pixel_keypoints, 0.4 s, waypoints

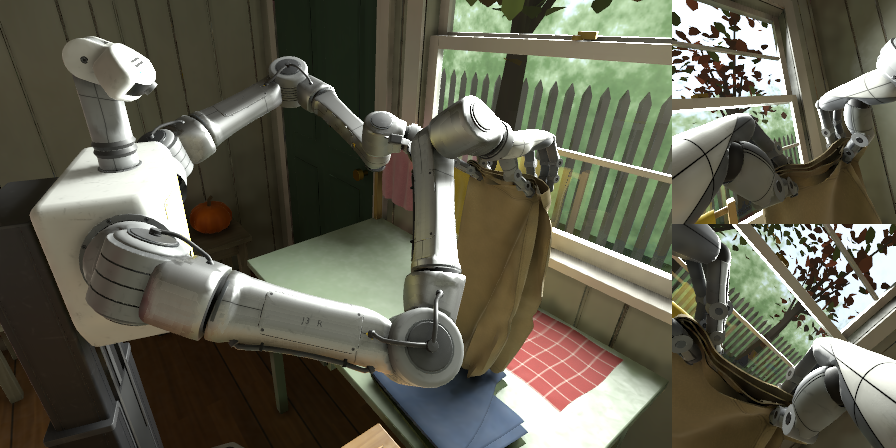R 374 -74 759, 50 73 47, 75 -63 19, 1, tips 16 32 134, 24 48 134, 6 50 135, -11 52 131. L 307 -114 847, 64 76 -6, -75 65 12, 1, tips 16 -37 135, 26 -54 136, 7 -55 137, -11 -51 132. Base. Camera 1598, -2 -89 -46

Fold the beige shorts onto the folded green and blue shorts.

R680336486698422482703414481t505539482i494481489m498488493r500501500 L606340495643406489649399490t506455477i491524487m499516491r500500500 B500500500
